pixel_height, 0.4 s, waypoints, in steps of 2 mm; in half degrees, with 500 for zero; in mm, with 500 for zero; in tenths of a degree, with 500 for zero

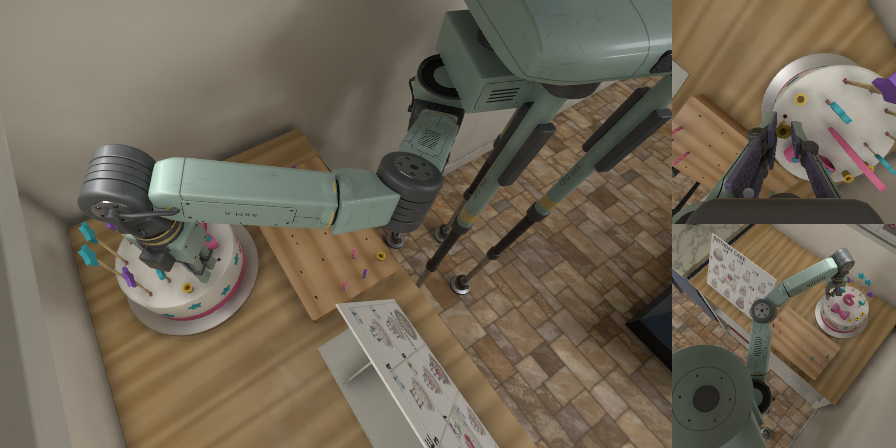R -236 562 214, 0 100 -1, -97 0 23, 18. Base. Camera 1591, 1 88 47, 100 -1 0

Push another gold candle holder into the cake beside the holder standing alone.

R196267513500500500492 B500500500
